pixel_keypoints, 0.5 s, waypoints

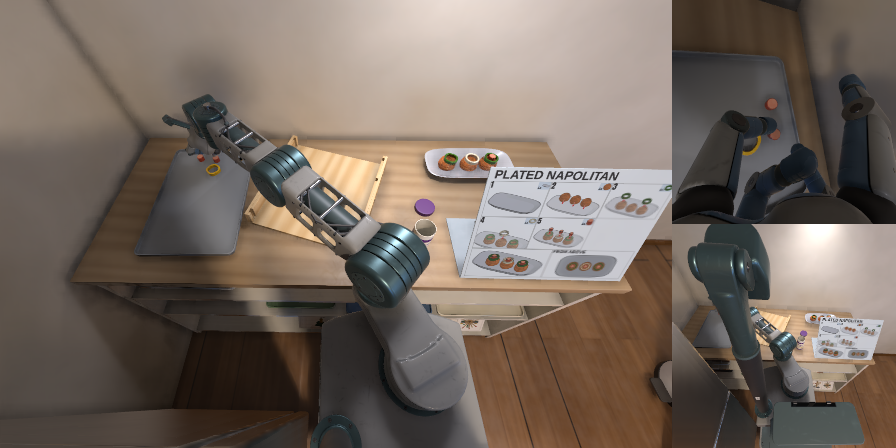R -414 -252 895, -38 4 93, 77 -54 34, 34, tips 0 -26 158, 100 0 155, 0 27 157, 24 0 99. Base. Head 0 58. Camera 699, 0 -54 -84

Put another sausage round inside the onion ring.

R379384562372404554387393553t500500500i500500500m500500500r500500500 B500500500
